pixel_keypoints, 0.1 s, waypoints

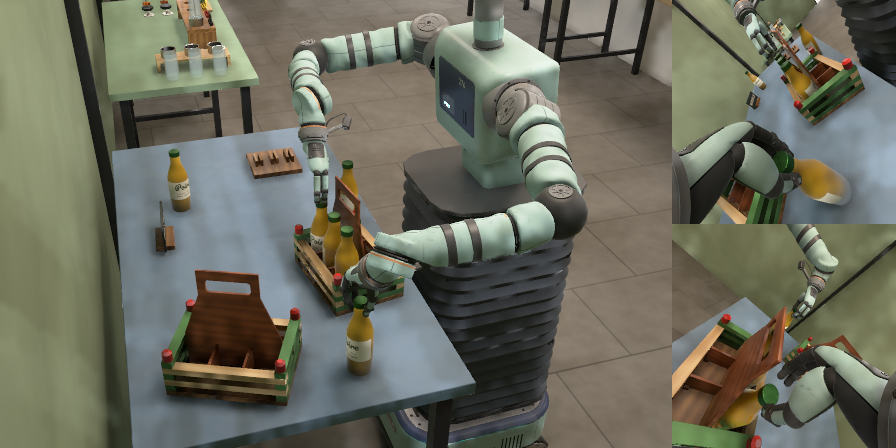R -32 -66 1619, 1 85 53, 5 53 -85, 35, tips 13 16 104, 18 64 105, 3 64 105. L 46 154 1361, 1 84 54, 62 42 -66, 17, tips 12 -25 104, 18 -55 105, 3 -54 104. Base. Camera 1019, -1 -84 -54

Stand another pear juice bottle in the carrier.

R483381500484443502485465498t500500500i500500500m500499500 L524544500527627504519618497t502488496i499511497m500503499
